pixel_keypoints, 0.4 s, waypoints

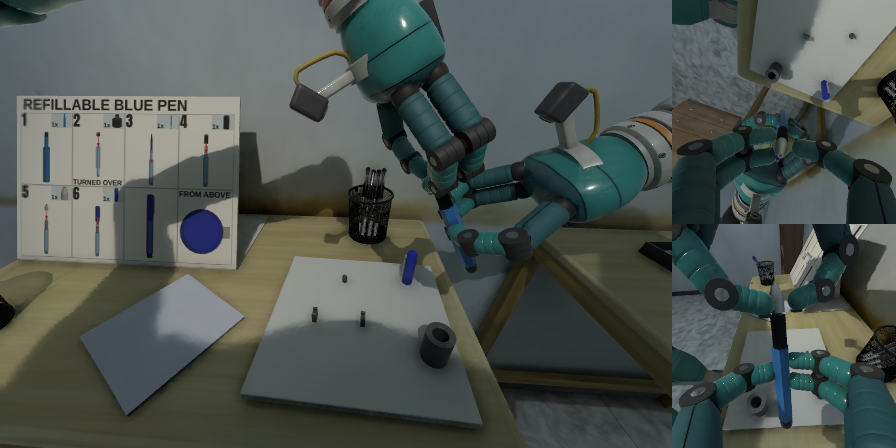R 115 5 257, -85 39 36, 12 -53 84, 9, tips 0 -15 130, 12 11 129, -12 11 130. L 95 -40 231, 49 77 41, -18 -37 91, 15, tips 0 17 129, 12 -15 130, -12 -15 131. Base. Head 6 32. Camera 297, 0 -85 -52

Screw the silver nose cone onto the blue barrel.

R742428500609513515604498486t500508495i500493496m500494497 L545240492578448477620428520t500500500i500500500m500500500
